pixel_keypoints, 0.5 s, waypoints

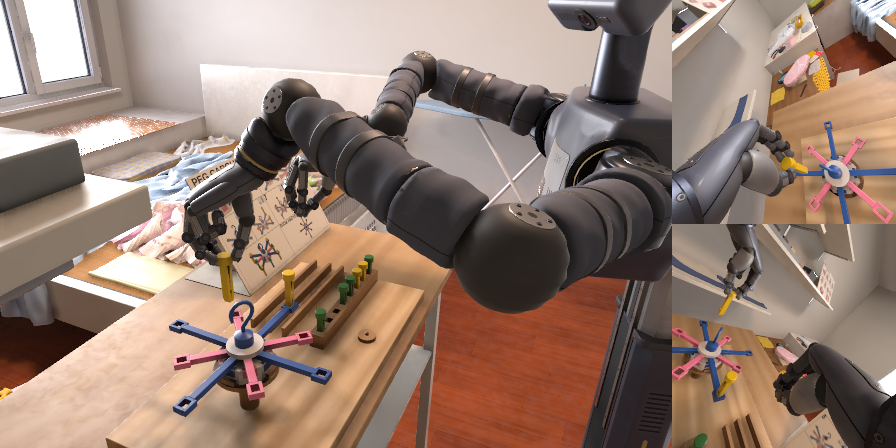R -62 -26 936, -36 91 22, -87 -24 -43, 0, tips 14 39 123, 21 48 125, 4 50 125, -12 51 122, -28 53 109. L -153 39 711, 1 93 38, 100 0 -4, 14, tips 15 -31 124, 24 -59 126, 6 -61 125, -10 -43 56, -22 -42 51. Base. Camera 1486, 0 -91 -41

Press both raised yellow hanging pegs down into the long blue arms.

R480449441457547437447543433t501504499i500503500m500500500r500501500l500500500 L328529430348658432333657431t501487496i499506498m500507497r499500500l500500500 B500500500
